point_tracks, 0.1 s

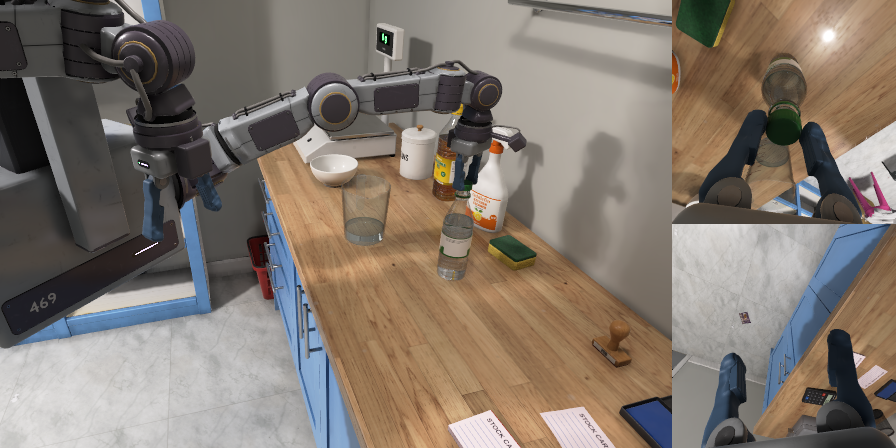R -179 -11 547, 0 87 50, 56 -41 72, 72. L 261 -89 934, -1 87 50, -74 33 -59, 30. Base. Camera 618, 0 -87 -50
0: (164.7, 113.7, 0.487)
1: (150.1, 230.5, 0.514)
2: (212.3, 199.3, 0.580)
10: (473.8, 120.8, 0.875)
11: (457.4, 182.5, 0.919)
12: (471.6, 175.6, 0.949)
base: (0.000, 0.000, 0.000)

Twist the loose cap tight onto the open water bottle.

10: (473.9, 120.9, 0.874)
11: (461.8, 180.6, 0.927)
12: (467.6, 177.8, 0.939)
